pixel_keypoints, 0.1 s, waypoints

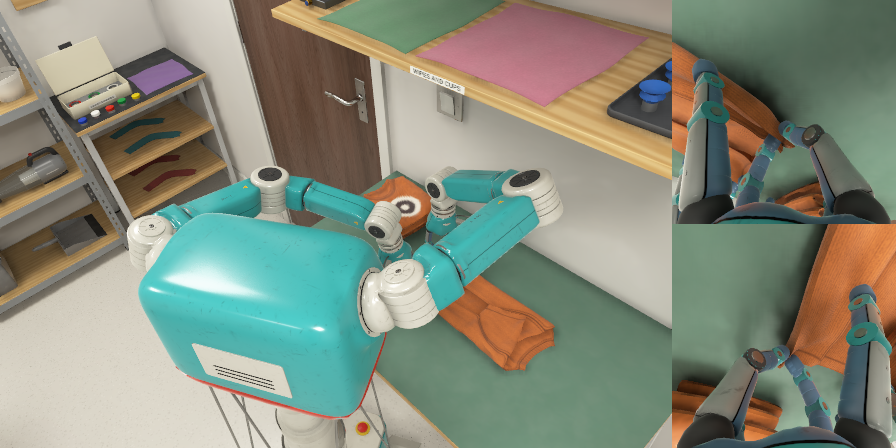R 282 60 1432, 11 73 67, -95 27 -14, 0, tips 0 -2 123, 79 0 121, 0 10 122, -76 0 122. L 171 130 1380, 29 65 70, -87 49 -9, 0, tips 0 2 123, 80 0 120, 0 -11 123, -75 0 122. Base. Camera 1895, -14 -72 -68

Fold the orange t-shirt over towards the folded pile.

R605474494607524495600527495t500519485i500500500m500473481r500500500 L555523495562569495568563495t500480485i505500498m500529479r499500500 B500500499
